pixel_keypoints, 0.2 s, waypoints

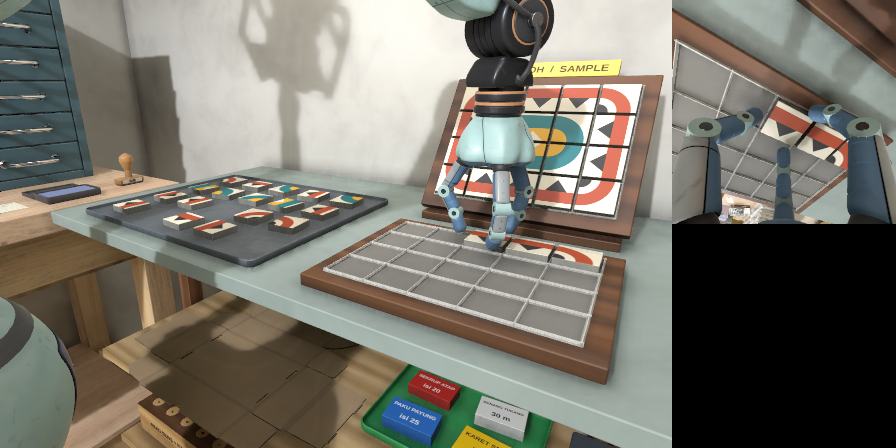R 205 5 571, 2 95 32, 81 17 -56, 61, tips 0 -35 146, 35 20 146, -34 19 147. Base. Camera 229, -1 -95 -31

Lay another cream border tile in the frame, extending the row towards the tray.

R657365496619489499681506494t500497500i498500500m501500500 B500500500
